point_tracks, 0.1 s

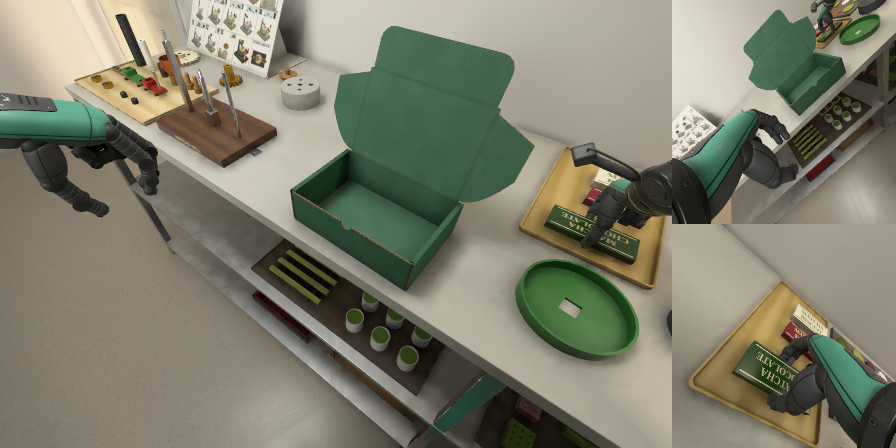R 457 9 575, -1 67 74, 62 -58 53, 54, tips 15 11 124, 24 79 125, 7 79 125, -10 41 58, -21 41 53. L -252 -35 380, 6 62 78, -76 54 -37, 40, tips 15 -20 124, 23 -74 125, 6 -74 125, -10 -40 66, -21 -39 59. Base. Head 0 41. Camera 1304, 0 -67 -74
0: (638.9, 175.3, 0.486)
1: (587.2, 240.4, 0.555)
2: (595.6, 216.2, 0.594)
3: (0.015, 0.011, 0.124)
4: (0.024, 0.079, 0.125)
5: (0.007, 0.079, 0.125)
6: (-0.010, 0.041, 0.058)
7: (-0.021, 0.041, 0.053)
10: (42.8, 99.5, 0.287)
11: (95.0, 206.3, 0.369)
12: (145.9, 180.8, 0.391)
13: (0.015, -0.020, 0.124)
14: (0.023, -0.074, 0.125)
15: (0.006, -0.074, 0.125)
16: (-0.010, -0.040, 0.066)
17: (-0.021, -0.039, 0.059)
base: (0.000, 0.000, 0.000)
head: (-0.001, 0.722)

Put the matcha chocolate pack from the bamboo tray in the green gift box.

0: (664.1, 147.3, 0.448)
1: (606.2, 218.5, 0.521)
2: (612.0, 198.7, 0.552)
3: (0.016, 0.023, 0.124)
4: (0.023, 0.073, 0.125)
5: (0.006, 0.074, 0.124)
6: (-0.010, 0.041, 0.057)
7: (-0.021, 0.042, 0.051)
10: (42.0, 99.0, 0.286)
11: (94.6, 206.1, 0.369)
12: (145.5, 180.6, 0.391)
13: (0.015, -0.019, 0.124)
14: (0.023, -0.075, 0.126)
15: (0.006, -0.075, 0.125)
16: (-0.010, -0.040, 0.065)
